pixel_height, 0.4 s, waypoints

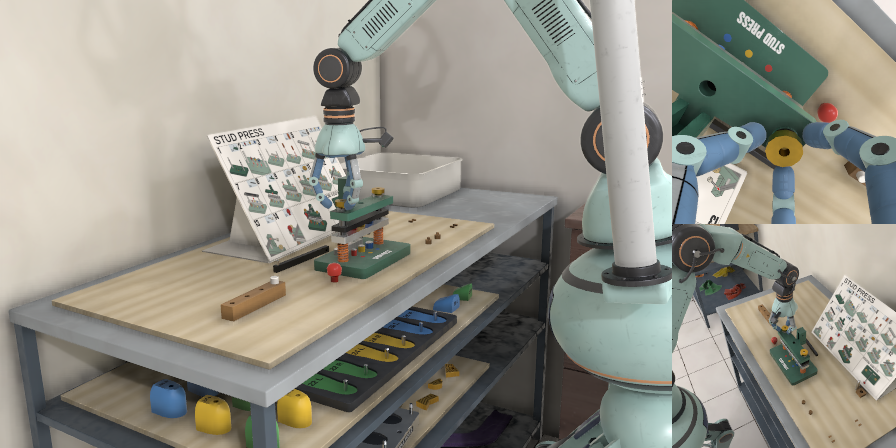R 2 286 1288, 0 100 0, -44 0 -90, 33, tips 0 -24 147, 21 13 146, -22 12 147. Base. Camera 441, -1 25 97, 100 3 0

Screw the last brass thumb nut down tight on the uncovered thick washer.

R340199155500397500499t500500500i500500500m501499500
